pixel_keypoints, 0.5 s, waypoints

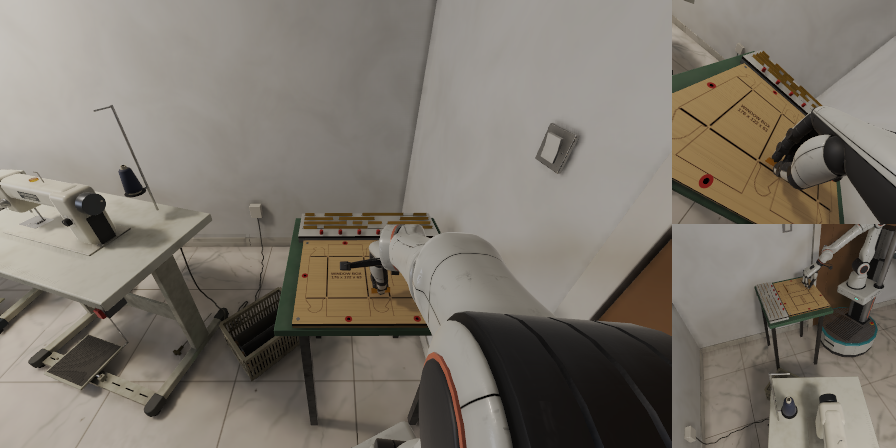R 125 172 785, 8 80 59, 0 -59 80, 0, tips 21 58 176, 34 76 178, 9 76 177, -15 61 79, -31 59 72. Base. Head -23 36. Camera 1473, 0 -81 -59

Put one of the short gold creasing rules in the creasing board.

R544547510544598509543589509t502518494i498491497m499492496r500501500l501500500
